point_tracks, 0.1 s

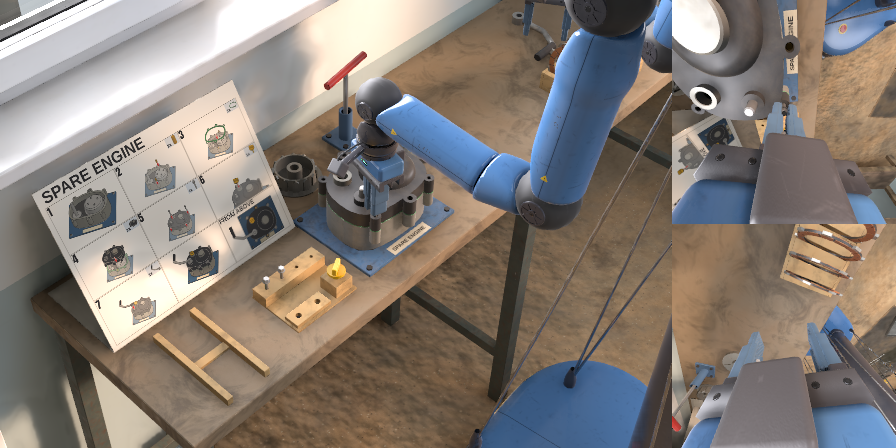R 420 -389 2147, 0 72 70, 97 17 -18, 64. L 69 -34 1865, 0 73 69, 51 59 -63, 9. Base. Camera 1402, 0 -72 -70
0: (553.2, -24.0, 2.064)
1: (523.8, 25.7, 2.155)
2: (566.1, 31.6, 2.139)
10: (376.3, 150.0, 1.783)
11: (379.1, 208.0, 1.856)
12: (370.4, 198.5, 1.874)
base: (0.000, 0.000, 0.000)

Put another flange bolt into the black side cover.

10: (376.2, 155.2, 1.791)
11: (377.5, 211.3, 1.867)
12: (371.5, 204.6, 1.880)
